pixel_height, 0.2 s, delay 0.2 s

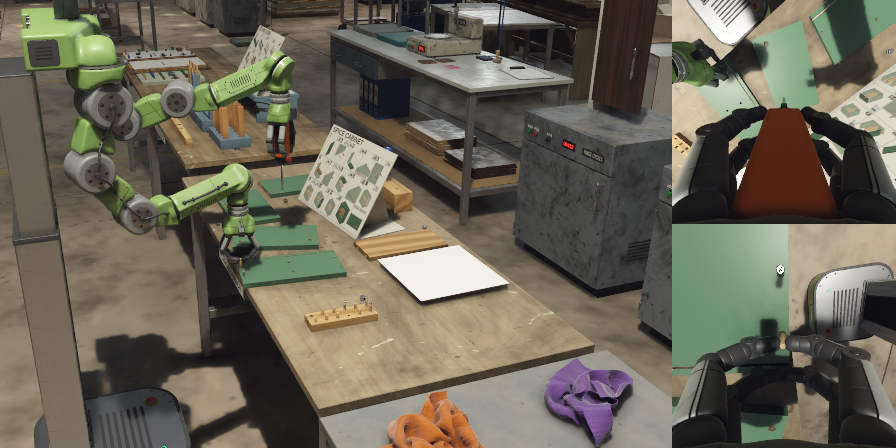R -283 957 2010, -2 100 -1, -97 -2 -25, 2, tips 18 -10 131, 18 8 130, -18 6 129, -18 -6 129. L -164 680 2201, 0 100 0, 27 -1 96, 35, tips 19 25 145, 18 -26 146, -18 -25 146, -18 26 146. Base. Camera 988, 0 39 92, 100 0 0

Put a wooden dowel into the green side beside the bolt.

R239261025500500500498t500509494i500484489m500489493r500511493 L281149309500500500485t500469486i500543477m500543477r500457477 B500500500
